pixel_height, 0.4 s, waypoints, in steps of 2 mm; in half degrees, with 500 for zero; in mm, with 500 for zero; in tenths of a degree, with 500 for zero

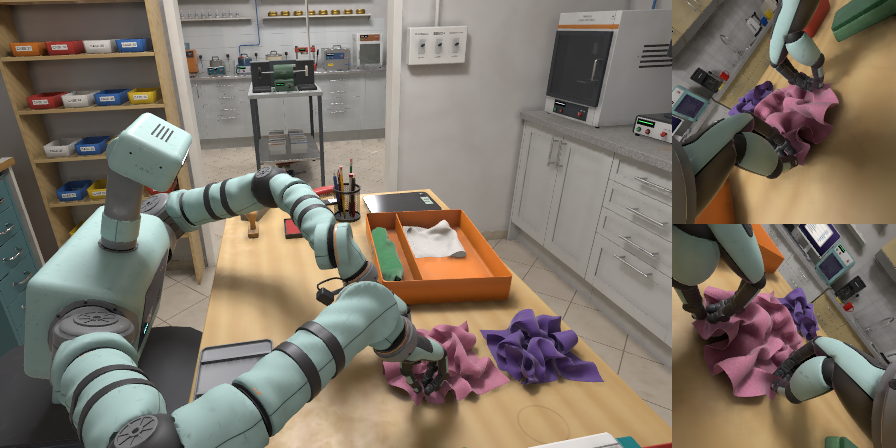R 118 517 517, 1 100 1, 95 -1 30, 0, tips 13 34 103, 17 45 104, 4 46 104. L 81 517 625, 1 100 0, -97 1 24, 0, tips 13 -33 104, 18 -45 105, 3 -46 105. Base. Camera 1448, -1 41 91, 100 3 0

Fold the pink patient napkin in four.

R416377475500500500500t500505498i500496498m500500500 L385329475500502500500t501492497i499507498m500503499 B500500500
